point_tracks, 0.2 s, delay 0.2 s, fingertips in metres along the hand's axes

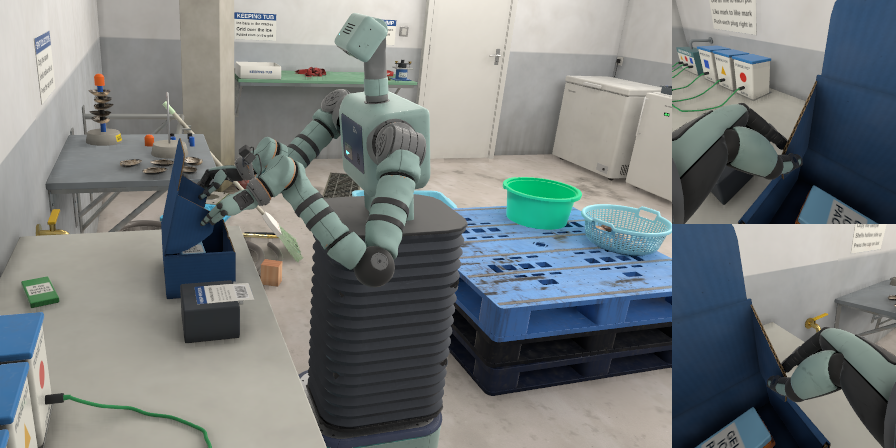R -336 -70 1504, -53 78 -33, -78 -28 56, 0, tips 15 35 104, 13 52 106, 5 37 53. L -287 -8 1350, -77 48 43, 31 -31 90, 0, tips 14 -32 104, 13 -50 107, 5 -38 53. Base. Camera 668, 6 -93 -36
0: (228.2, 158.8, 1.544)
1: (202.6, 195.9, 1.498)
2: (197.4, 193.8, 1.510)
3 thumb: (0.015, 0.035, 0.104)
4 index: (0.013, 0.052, 0.106)
5 middle: (0.005, 0.037, 0.053)
10: (244.4, 192.6, 1.298)
11: (208.9, 218.0, 1.359)
12: (204.5, 220.8, 1.341)
13 thumb: (0.014, -0.032, 0.104)
14 index: (0.013, -0.050, 0.107)
15 middle: (0.005, -0.038, 0.053)
base: (0.000, 0.000, 0.000)

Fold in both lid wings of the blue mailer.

0: (235.2, 173.9, 1.574)
1: (211.6, 211.1, 1.526)
2: (206.2, 209.1, 1.537)
3 thumb: (0.013, 0.048, 0.099)
4 index: (0.016, 0.030, 0.098)
10: (253.3, 213.0, 1.310)
11: (219.0, 236.5, 1.375)
12: (214.4, 239.5, 1.358)
13 thumb: (0.012, -0.046, 0.100)
14 index: (0.018, -0.027, 0.098)
15 middle: (0.005, -0.037, 0.053)
